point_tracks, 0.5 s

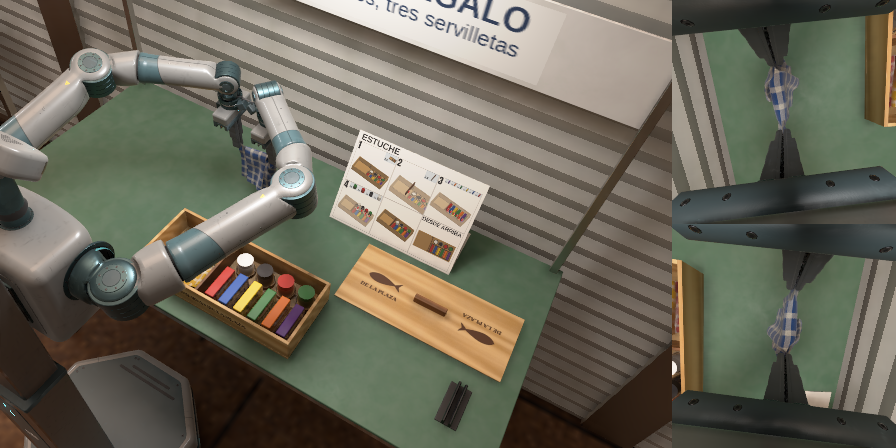R -188 -195 1709, -3 56 83, 52 -70 49, 2. L -303 -252 1743, -3 56 83, -47 72 -51, 2. Base. Camera 1390, 8 -64 -77
0: (270.2, 131.0, 1.609)
1: (270.8, 160.8, 1.703)
2: (274.8, 156.2, 1.714)
10: (232.3, 113.4, 1.644)
11: (234.9, 143.6, 1.738)
12: (238.8, 139.0, 1.749)
base: (0.000, 0.000, 0.000)

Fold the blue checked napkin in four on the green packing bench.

0: (278.8, 132.3, 1.664)
1: (279.2, 160.6, 1.760)
2: (283.3, 155.8, 1.770)
10: (241.9, 115.3, 1.699)
11: (244.5, 144.1, 1.794)
12: (248.4, 139.3, 1.805)
